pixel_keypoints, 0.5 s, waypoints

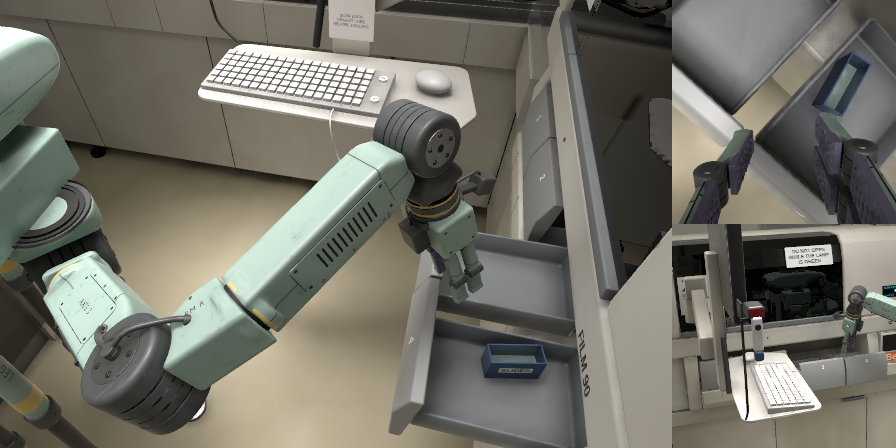R 165 70 661, 33 65 68, 47 52 -72, 45. Camera 1568, -2 -68 -73

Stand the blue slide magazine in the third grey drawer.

R657587485666630482675692484
